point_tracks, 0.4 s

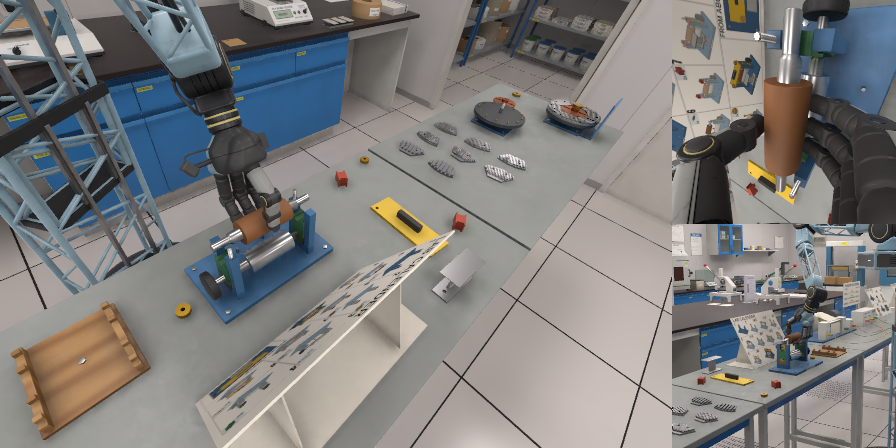R -144 -12 641, 27 88 39, -65 -13 75, 43, tips 0 -33 175, 30 34 178, 0 34 178, -30 33 178. Camera 626, 9 -69 -71
0: (238.4, 158.8, 0.594)
1: (270.2, 218.9, 0.617)
2: (254.7, 215.2, 0.664)
3: (0.000, -0.033, 0.175)
4: (0.030, 0.034, 0.178)
5: (0.000, 0.034, 0.178)
6: (-0.030, 0.033, 0.178)

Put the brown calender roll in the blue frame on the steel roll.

0: (240.2, 166.1, 0.606)
1: (269.7, 224.0, 0.636)
2: (257.9, 221.0, 0.671)
3: (0.000, -0.009, 0.167)
4: (0.030, 0.020, 0.174)
5: (0.000, 0.019, 0.174)
6: (-0.030, 0.019, 0.174)
